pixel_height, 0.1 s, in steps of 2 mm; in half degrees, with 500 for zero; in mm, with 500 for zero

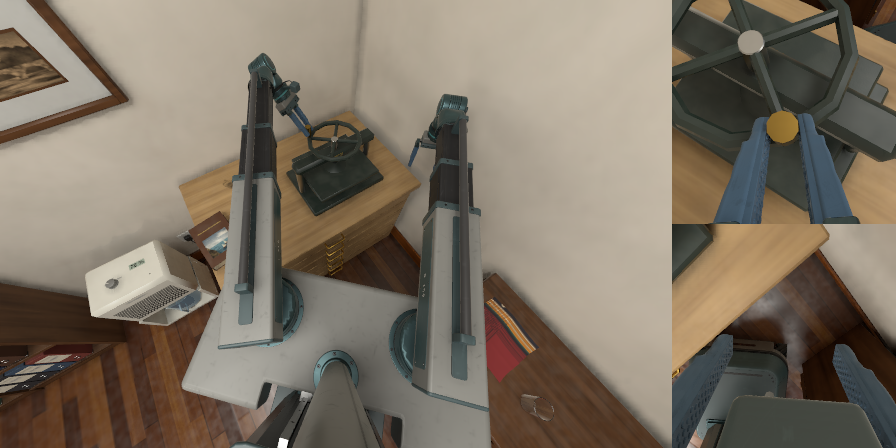R 324 679 583, 0 100 0, 98 0 -21, 80. L -106 636 713, 53 82 -22, -38 0 -92, 21. Camera 1608, 0 90 45, 100 0 0

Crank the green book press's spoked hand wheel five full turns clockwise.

R422164464500500500500 L310126485501500500496
